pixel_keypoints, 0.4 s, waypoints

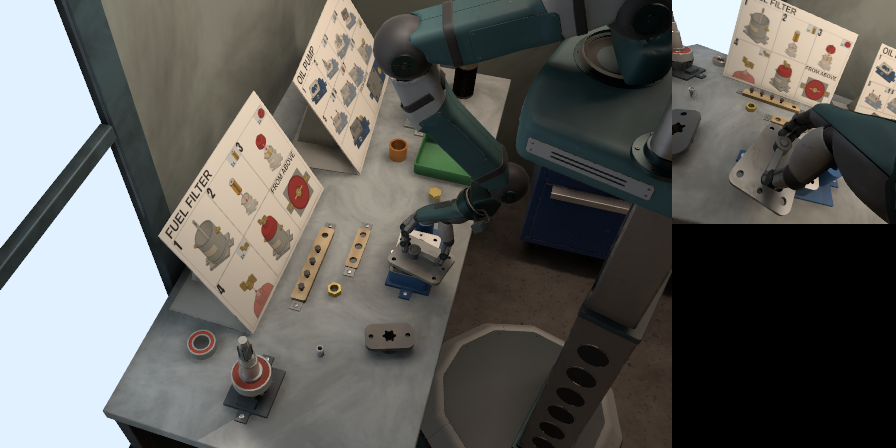R 180 58 1398, -17 84 52, -85 -39 35, 58, tips 15 11 124, 24 84 126, 6 85 125. Camera 1207, -2 -64 -77

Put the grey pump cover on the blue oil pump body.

R600469503600552504572534501t502524496i498489499m501487498
